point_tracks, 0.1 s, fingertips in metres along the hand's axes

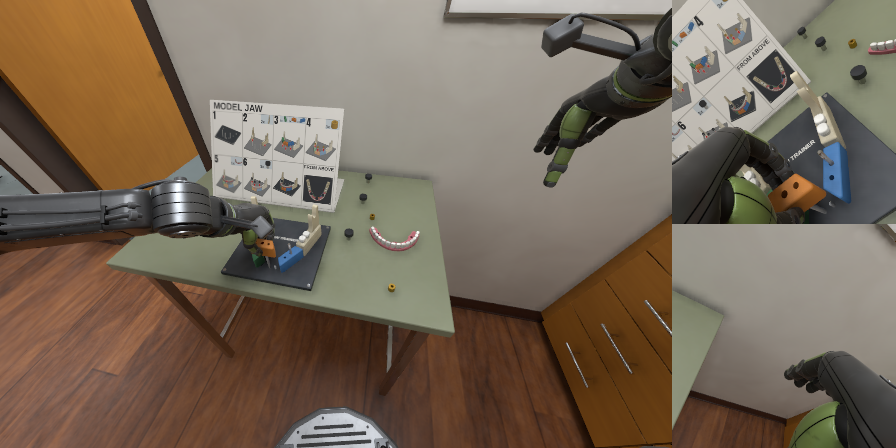R 353 -104 391, 1 71 70, 46 -63 63, 96, tips 15 -12 123, 21 106 124, 4 106 125, -13 107 122, -28 104 102. L -165 47 523, 0 69 72, -26 69 -67, 18, tips 16 -30 124, 23 -64 125, 6 -62 125, -10 -42 56, -22 -42 51. Base. Head -3 44. Camera 1354, 0 -72 -70
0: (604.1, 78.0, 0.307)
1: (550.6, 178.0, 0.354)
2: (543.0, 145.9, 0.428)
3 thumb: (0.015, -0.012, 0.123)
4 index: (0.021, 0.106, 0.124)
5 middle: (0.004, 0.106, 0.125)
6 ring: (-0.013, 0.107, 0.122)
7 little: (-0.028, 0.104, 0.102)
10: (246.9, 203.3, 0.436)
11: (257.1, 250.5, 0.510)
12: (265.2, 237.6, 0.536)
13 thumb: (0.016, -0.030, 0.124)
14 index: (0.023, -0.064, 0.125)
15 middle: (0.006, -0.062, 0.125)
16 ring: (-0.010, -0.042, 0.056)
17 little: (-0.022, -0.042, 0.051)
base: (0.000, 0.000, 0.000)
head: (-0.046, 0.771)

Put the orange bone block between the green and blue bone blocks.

0: (603.8, 78.1, 0.307)
1: (550.5, 178.0, 0.355)
2: (542.9, 145.9, 0.428)
10: (247.4, 205.7, 0.441)
11: (259.1, 249.7, 0.519)
12: (264.0, 241.6, 0.535)
13 thumb: (0.018, -0.055, 0.115)
14 index: (0.022, -0.052, 0.121)
15 middle: (0.005, -0.049, 0.119)
16 ring: (-0.011, -0.043, 0.056)
